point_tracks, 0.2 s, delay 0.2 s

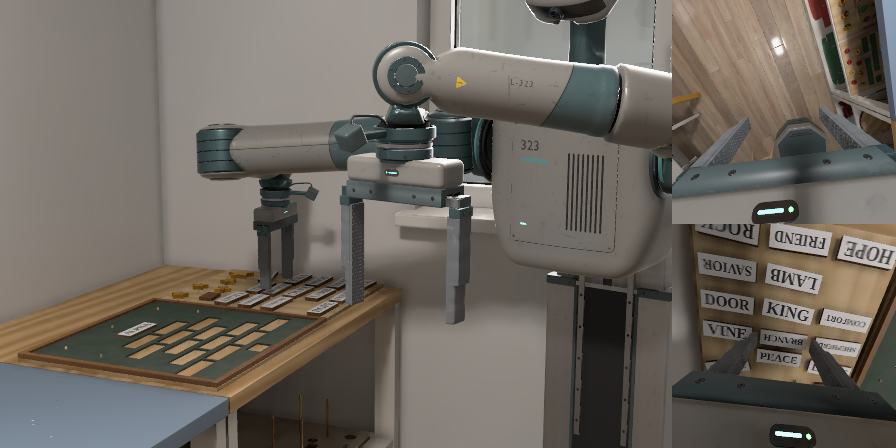R -132 121 2321, 0 98 18, -40 16 -90, 96. L 77 89 1189, 0 98 18, -78 -11 61, 128. Camera 572, 0 -98 -18
0: (275.1, 224.3, 2.300)
1: (287.2, 271.8, 2.374)
2: (263.8, 282.9, 2.269)
10: (403.1, 197.3, 1.167)
11: (351.1, 291.5, 1.234)
12: (457.7, 311.5, 1.143)

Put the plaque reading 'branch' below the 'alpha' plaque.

0: (275.5, 228.1, 2.303)
1: (287.9, 275.5, 2.376)
2: (264.2, 286.7, 2.272)
10: (403.5, 197.3, 1.167)
11: (351.2, 291.4, 1.234)
12: (458.0, 311.6, 1.143)
